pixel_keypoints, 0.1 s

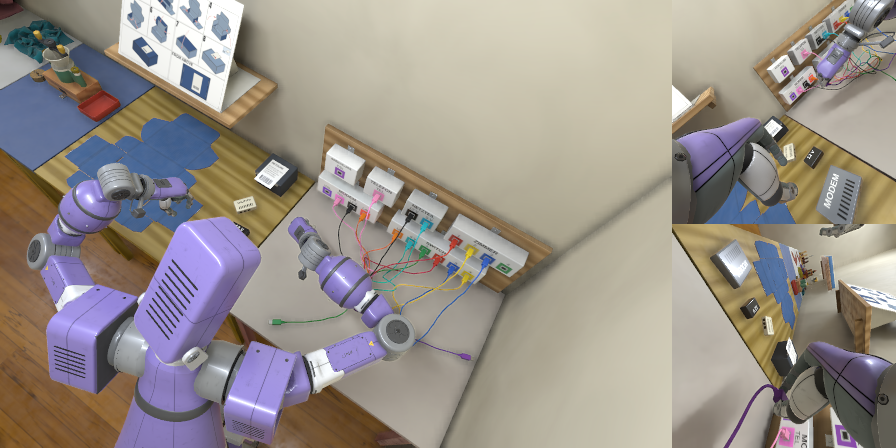R -88 25 1252, 29 -3 96, -76 -61 22, 3, tips 13 33 125, 16 57 126, 7 45 62, -10 43 55. L -446 -43 1122, -10 50 86, -77 51 -38, 15, tips 15 -25 124, 15 -68 125, 6 -43 75, -10 -40 67. Base. Camera 1251, 10 -50 -86

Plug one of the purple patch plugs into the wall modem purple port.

R454499528468496527466493525t508530488i506471486m500500500r500499501 L334439501338482499352471502t500501500i501500500m500500500r500500500 B500500500
